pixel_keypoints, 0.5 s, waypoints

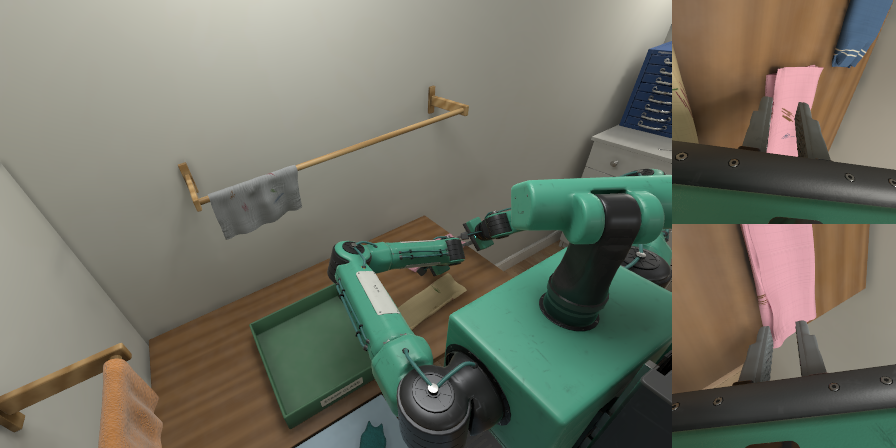R 494 63 1298, -21 28 94, -43 -89 17, 24. L 317 144 1234, -20 28 94, -43 -89 17, 23. Base. Camera 1730, -13 -79 -60

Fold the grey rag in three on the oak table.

R643510482627531483620512484 L598547481578546483586566482 B500500500
